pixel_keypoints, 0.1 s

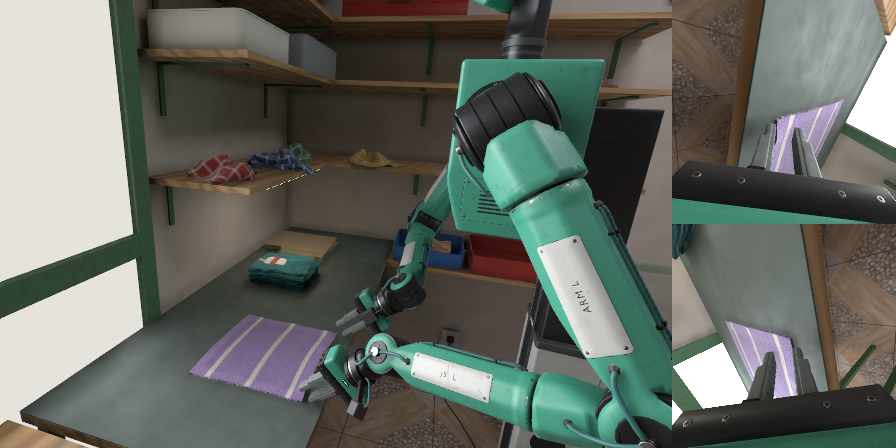R 21 280 1012, -78 53 32, 56 83 -2, 21. L -54 349 776, -74 51 43, -61 -78 -12, 21. Base. Camera 1387, 5 -96 -28

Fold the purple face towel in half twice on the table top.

R544606493504630494515652493 L518701484469723487484747486 B500500500
